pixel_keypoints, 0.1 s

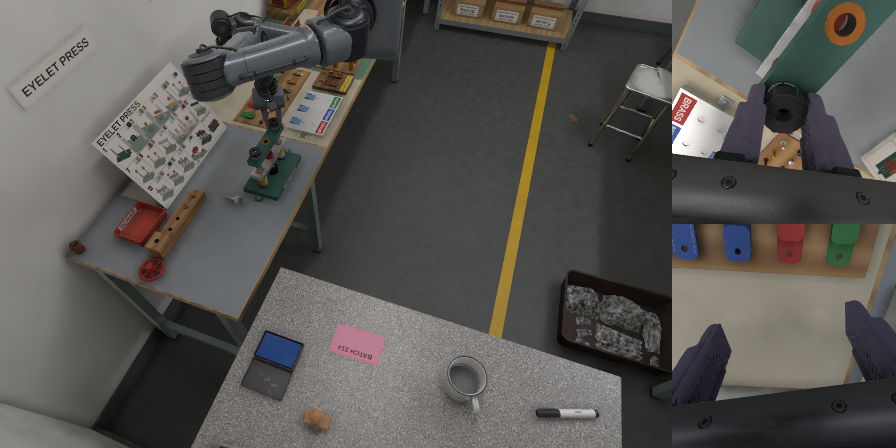R -388 -571 1595, 4 56 83, -12 82 -55, 94. L -205 -337 1363, 4 56 83, -99 11 -3, 31. Base. Camera 1919, -4 -56 -83

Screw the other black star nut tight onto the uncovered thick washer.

R391236500 L431301500431344504443348496 B500500500
